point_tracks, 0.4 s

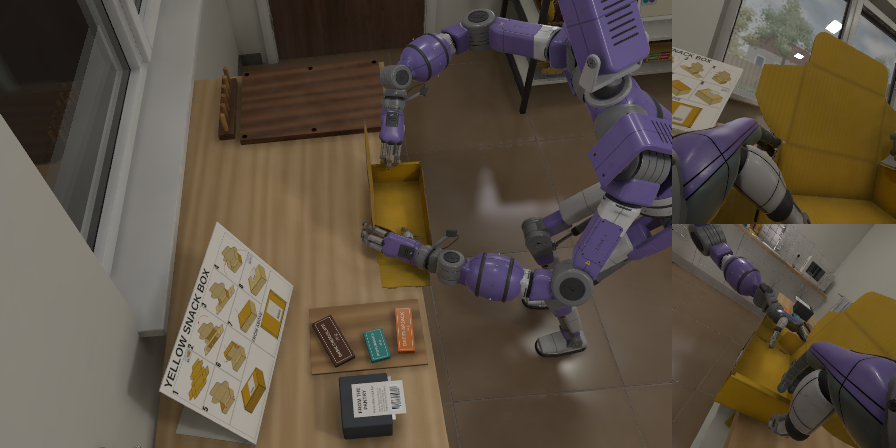R 167 -192 1812, 2 69 73, -14 72 -68, 36, tips 15 25 124, 21 69 125, 2 81 131, -13 70 121. L 132 16 1726, -33 -36 87, 91 11 39, 96, tips 21 13 122, 22 -104 125, 4 -102 125, -12 -102 122. Base. Camera 1429, -7 -60 -80
0: (395.7, 122.0, 1.725)
1: (394.2, 149.4, 1.831)
2: (392.7, 162.1, 1.794)
3: (0.015, 0.025, 0.124)
4: (0.021, 0.069, 0.125)
5: (0.002, 0.081, 0.131)
6: (-0.013, 0.070, 0.121)
10: (402.2, 245.9, 1.621)
11: (402.0, 231.1, 1.748)
12: (364.3, 226.6, 1.703)
13: (0.021, 0.013, 0.122)
14: (0.022, -0.104, 0.125)
15: (0.004, -0.102, 0.125)
16: (-0.012, -0.102, 0.122)
base: (0.000, 0.000, 0.000)

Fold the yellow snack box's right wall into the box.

0: (395.6, 122.8, 1.720)
1: (394.4, 150.4, 1.825)
2: (392.5, 162.1, 1.791)
3: (0.015, 0.025, 0.125)
5: (0.004, 0.070, 0.126)
10: (403.4, 246.6, 1.627)
11: (402.7, 232.4, 1.755)
12: (365.5, 227.3, 1.709)
13: (0.015, 0.008, 0.124)
14: (0.022, -0.104, 0.126)
16: (-0.012, -0.103, 0.122)
